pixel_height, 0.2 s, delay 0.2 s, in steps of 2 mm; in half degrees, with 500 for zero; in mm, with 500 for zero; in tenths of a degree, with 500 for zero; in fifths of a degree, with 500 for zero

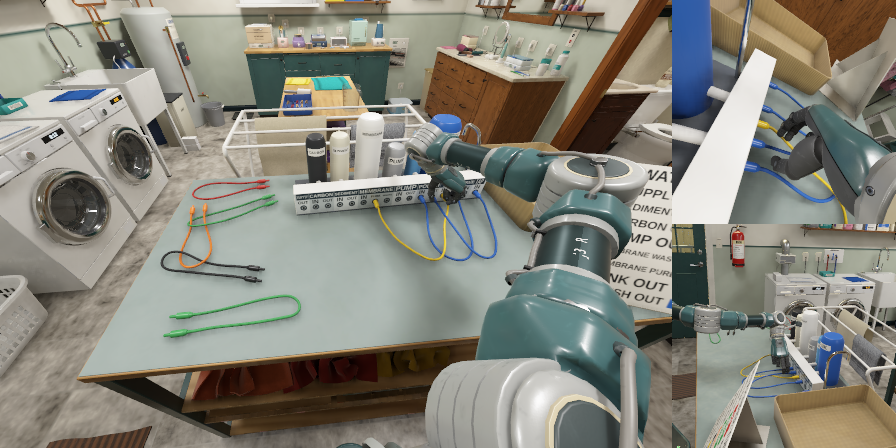R 316 458 599, 0 99 13, 100 1 -7, 32, tips 15 24 124, 24 70 125, 6 71 125, -10 40 66, -22 40 58. Base. Head -36 43. Camera 1379, 0 68 73, 100 0 0

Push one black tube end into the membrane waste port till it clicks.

R452205470494476503499i500500500m500499500r500500499l501500501 B500500500 E500500
